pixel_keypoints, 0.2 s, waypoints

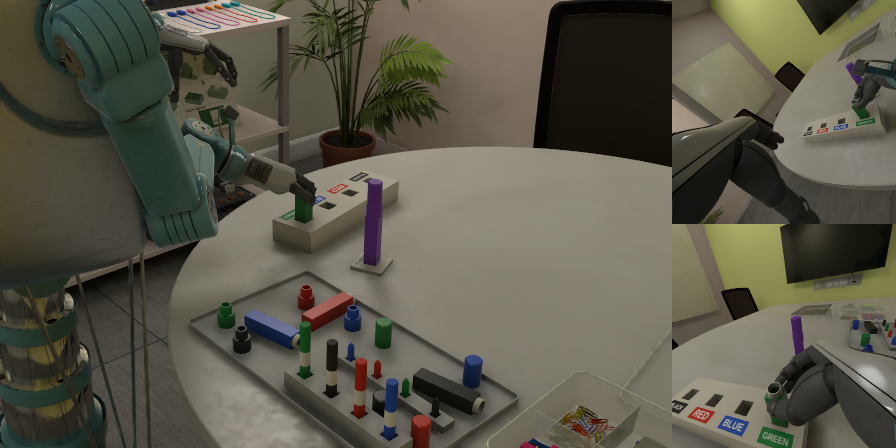R -63 -59 1545, 46 31 83, 79 28 -54, 20, tips 15 29 124, 21 64 125, 4 64 125. L -259 -264 1652, 24 85 48, -96 28 -2, 96, tips 15 12 123, 21 -106 124, 4 -106 125. Base. Camera 747, 2 -89 -45

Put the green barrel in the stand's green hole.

R430415500455446501474456499t500499500i500501500m500502500 L348210500 B500500500
